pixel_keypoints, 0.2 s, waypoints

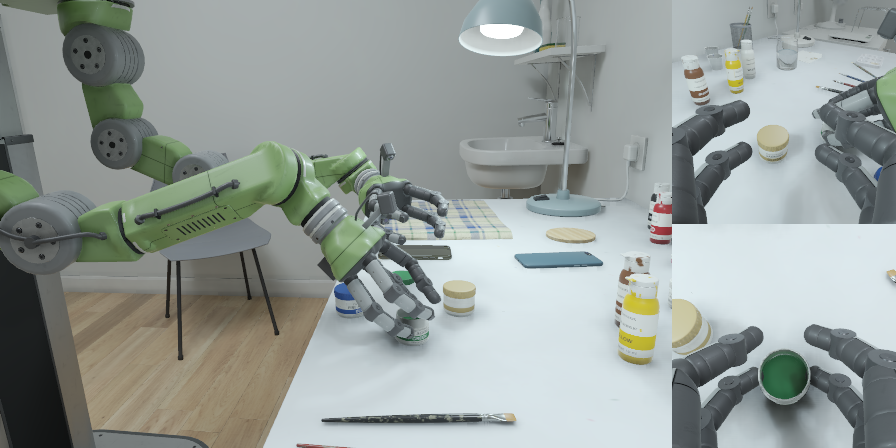R 104 110 611, 72 69 -9, -36 26 -90, 30, tips 18 -23 147, 18 23 147, -18 25 147, -18 -25 147. L 128 0 733, 38 42 -83, -92 14 -36, 51, tips 18 34 146, 18 -33 146, -18 -34 146, -18 34 146. Camera 309, -5 -97 -26

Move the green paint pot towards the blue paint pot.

R513531501585614510575644491t500491500i500509500m500491496r500510496 L546456500t500500500i500500500m500500500r500500500
